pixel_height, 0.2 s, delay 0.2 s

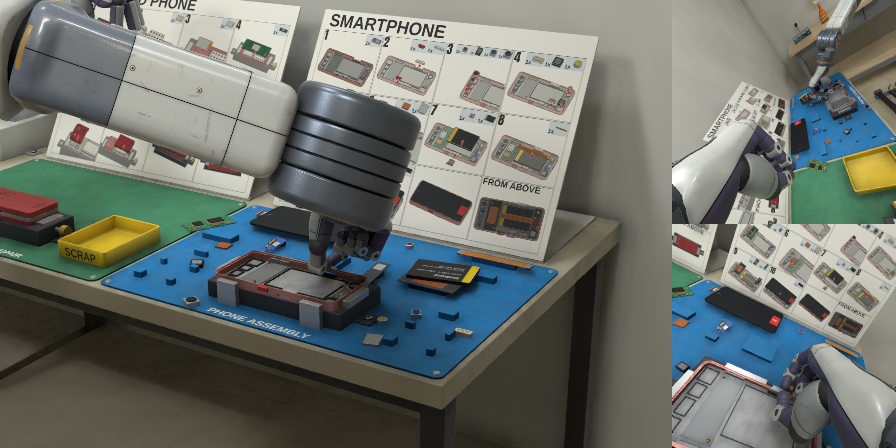R -14 532 1225, -20 97 12, 58 2 81, 0, tips 18 37 106, 20 54 108, 7 45 65, -10 42 57, -22 41 52. L -302 333 1494, 17 98 -11, -94 20 29, 0, tips 14 -39 123, 22 -48 125, 4 -49 124, -12 -51 122, -28 -53 110. Base. Camera 561, 0 36 93, 100 1 0

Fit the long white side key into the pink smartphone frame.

R329270029510501495500t500505498i500497498m500500500r500500500l501500500 L115059227t500497499i500498500m500500500r500500500l500500500 B500500500
